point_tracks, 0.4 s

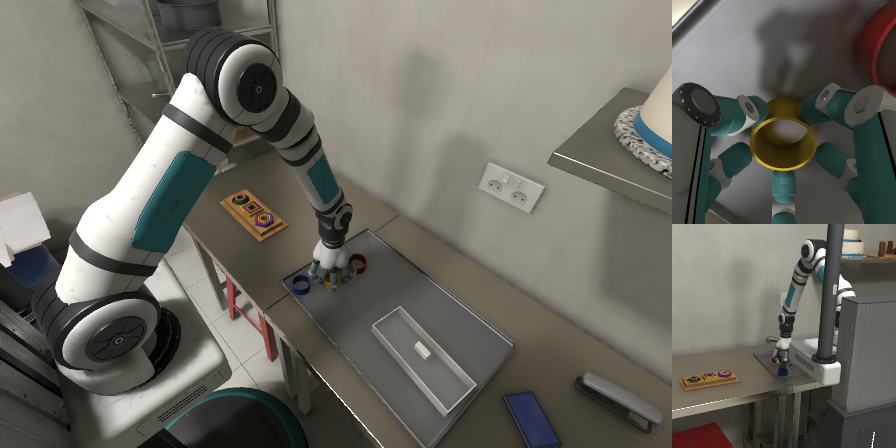R -11 153 939, -3 72 69, 62 55 -55, 47, tips 0 -31 147, 30 -10 147, 19 25 147, -19 25 146, -30 -10 147. Base. Camera 1595, 3 -72 -69
0: (332.0, 247.9, 0.856)
1: (324.2, 268.4, 0.958)
2: (338.3, 283.1, 0.921)
3: (0.000, -0.031, 0.147)
4: (0.030, -0.010, 0.147)
5: (0.019, 0.025, 0.147)
6: (-0.019, 0.025, 0.146)
7: (-0.030, -0.010, 0.147)
base: (0.000, 0.000, 0.000)

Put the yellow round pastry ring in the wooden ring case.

0: (332.0, 247.7, 0.855)
1: (326.2, 270.3, 0.951)
2: (336.2, 280.7, 0.925)
3: (0.000, -0.024, 0.145)
4: (0.021, -0.007, 0.144)
5: (0.014, 0.018, 0.144)
6: (-0.013, 0.018, 0.144)
7: (-0.021, -0.007, 0.144)
